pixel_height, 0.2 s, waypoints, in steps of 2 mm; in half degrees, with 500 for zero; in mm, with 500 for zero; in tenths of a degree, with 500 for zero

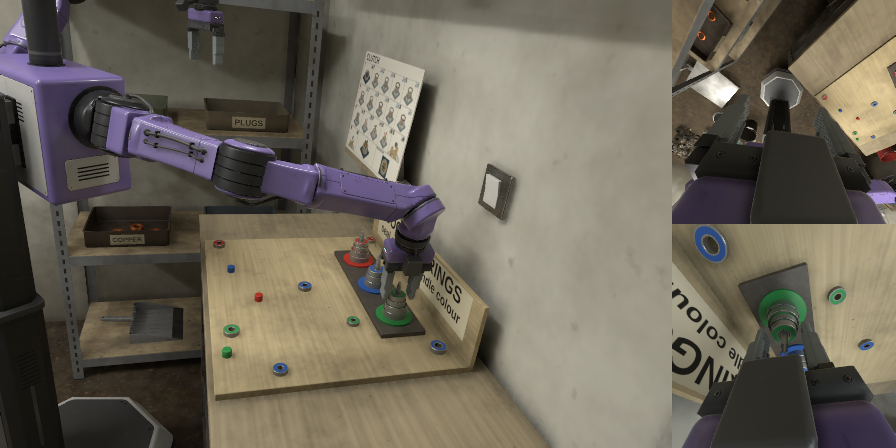R 189 534 894, -3 99 16, -98 0 -18, 47. L -348 165 1439, 0 100 0, 78 0 -63, 94. Base. Camera 1481, 4 40 91, 99 -11 0

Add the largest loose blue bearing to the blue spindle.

R397289476498494499500 L205057658 B500500500
